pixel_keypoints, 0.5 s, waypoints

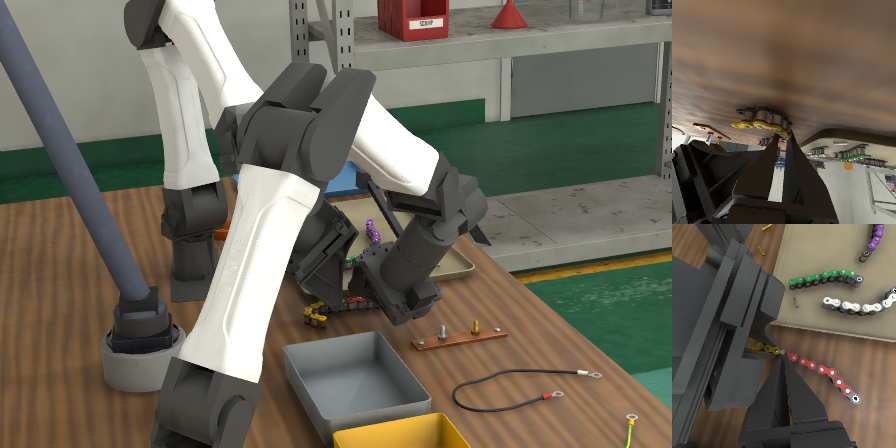R 25 80 1462, -37 59 72, 79 -22 57, 3. L -5 103 1475, 67 62 41, -25 -33 91, 11. Camera 1422, -3 -94 -35

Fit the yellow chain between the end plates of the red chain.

R557515501514596502525592500 L434532500493609499498621501
